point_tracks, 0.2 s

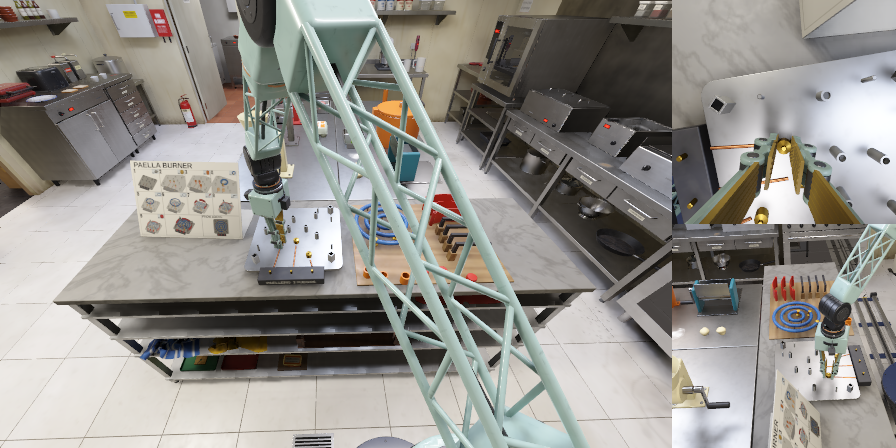R -212 62 943, 0 75 67, 27 -64 72, 20. Camera 726, 0 -75 -67
0: (273.6, 215.1, 0.863)
1: (276.4, 243.3, 0.928)
2: (281.0, 236.0, 0.957)

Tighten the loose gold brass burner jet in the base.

0: (273.7, 214.9, 0.862)
1: (277.0, 241.0, 0.936)
2: (280.9, 237.9, 0.948)
